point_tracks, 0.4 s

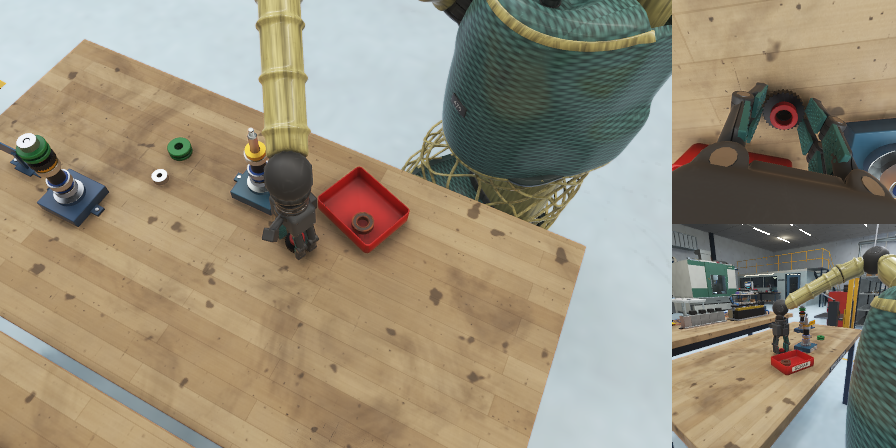R -84 30 1062, -1 49 87, -64 -67 37, 52. Camera 966, 1 -49 -87
0: (291.8, 208.2, 0.957)
1: (305.9, 248.9, 1.049)
2: (285.2, 225.8, 1.075)

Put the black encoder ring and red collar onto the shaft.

0: (290.1, 196.2, 0.919)
1: (303.4, 237.9, 1.013)
2: (284.9, 217.4, 1.036)
